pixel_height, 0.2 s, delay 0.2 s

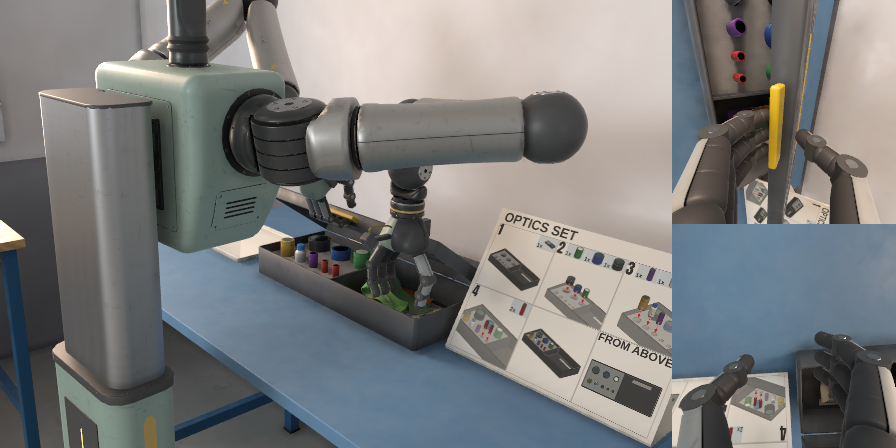R 131 494 1160, -1 100 0, -65 0 76, 69, tips 0 -44 145, 23 43 147, 0 43 147, -23 43 147. L 26 424 1446, 52 74 42, 57 -67 48, 27, tips 0 23 145, 23 -22 146, 0 -22 147, -23 -22 147. Base. Camera 647, 1 30 95, 100 -2 0

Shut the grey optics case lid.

R401292152500500500501t500499500i500500500m500500500r500500500 L336223194503500497501t500500500i500500500m500500499r500500499 B500500500
